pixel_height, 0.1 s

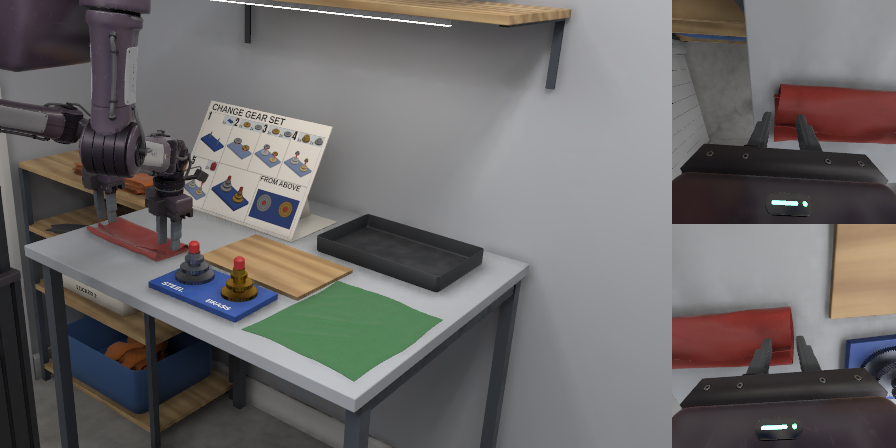R -352 641 1523, -5 100 3, 78 6 -63, 35. L -536 640 1670, 4 100 -4, 78 -6 -63, 35. Base. Camera 674, 2 36 93, 100 -5 0

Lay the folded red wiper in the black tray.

R169247016500501500500 L107221016501501500500 B500500500
